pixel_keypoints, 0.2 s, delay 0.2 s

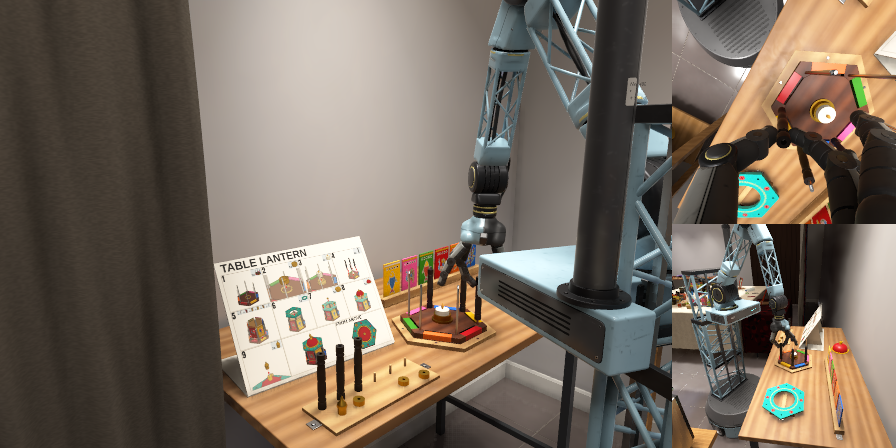R 385 151 1268, -1 98 22, -94 -8 32, 11, tips 0 -19 175, 30 95 176, 0 15 178, -30 95 176. Base. Camera 1377, -2 -98 -21

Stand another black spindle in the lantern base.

R644526502645591503637590501t500513495i500500500m500479491r500500500 B500500500
